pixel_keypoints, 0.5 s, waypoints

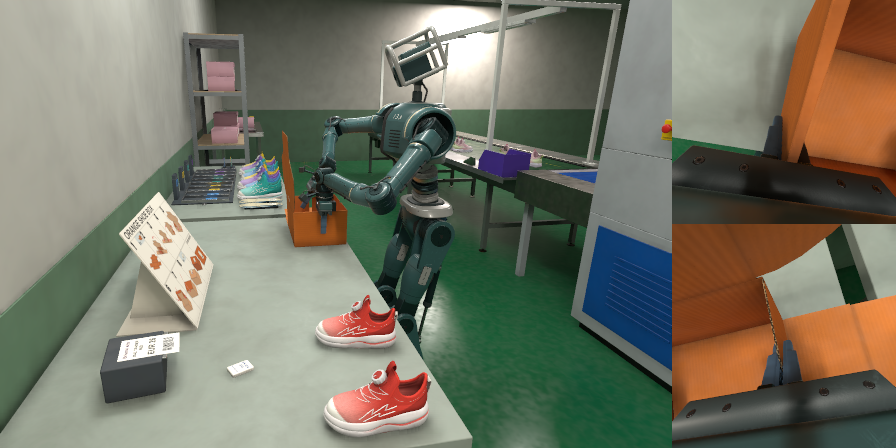R -144 -82 1920, -52 84 16, -18 -29 94, 1. L -50 23 1676, -4 95 29, -17 -30 94, 7. Base. Camera 587, 1 -95 -30

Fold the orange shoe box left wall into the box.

R485425500472460503471459498 L487461501486506497487508503 B500500500
